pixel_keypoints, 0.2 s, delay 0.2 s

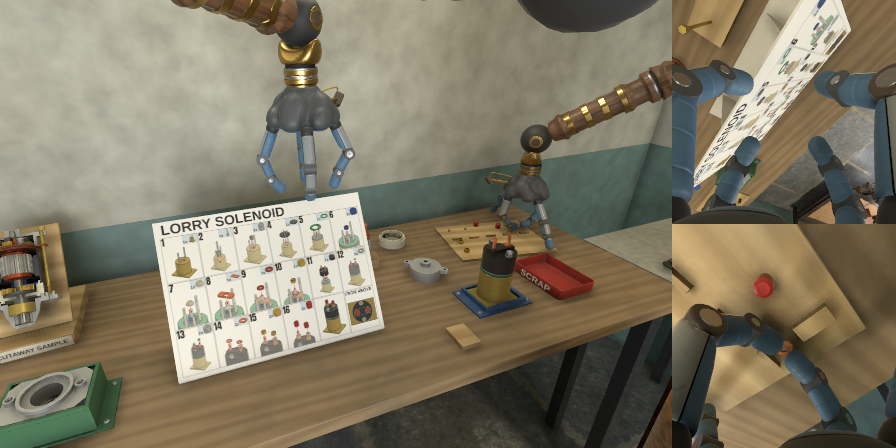R 580 12 1218, 3 90 43, 97 -12 20, 10, tips 0 -15 163, 135 0 166, 0 15 162, -136 0 166. L -56 -82 752, 2 90 43, 99 -9 13, 83, tips 0 51 179, 52 0 179, 0 -51 178, -52 0 179. Base. Camera 569, -3 -90 -43

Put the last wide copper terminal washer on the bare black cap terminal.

R689440491679495492684493491t500503498i487500508m500496498r507500505 L467344500497434500442440499i499500500m500500500r500500500 B500500500
